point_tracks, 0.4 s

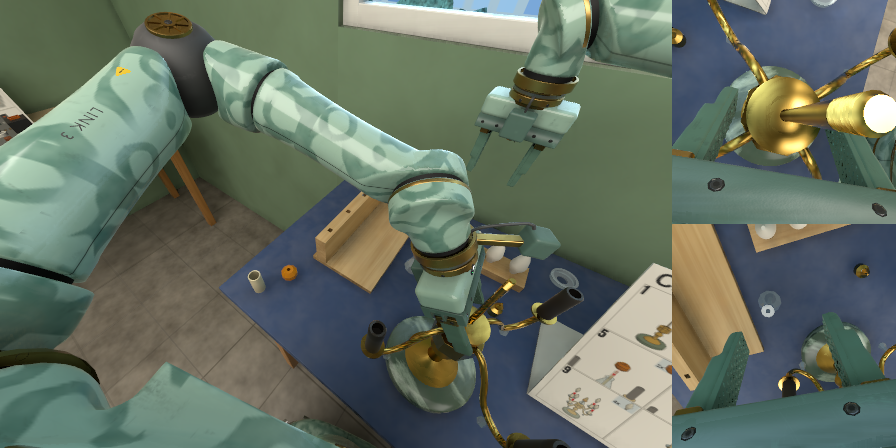R 276 -94 435, 0 67 74, 78 47 -42, 60. L 185 133 345, 45 78 45, -53 63 -57, 70. Base. Head 21 48. Camera 562, 0 -67 -74
0: (532.4, 98.2, 0.346)
1: (469.2, 161.1, 0.452)
2: (516.4, 178.3, 0.419)
10: (446.9, 256.8, 0.291)
11: (460.0, 348.1, 0.319)
12: (474.5, 292.7, 0.370)
base: (0.000, 0.000, 0.000)
head: (0.363, 0.837)

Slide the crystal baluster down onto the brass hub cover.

0: (477.2, 152.6, 0.421)
1: (434.7, 195.1, 0.528)
2: (471.5, 213.1, 0.492)
10: (447.1, 255.2, 0.290)
11: (460.1, 347.5, 0.318)
12: (474.8, 291.1, 0.370)
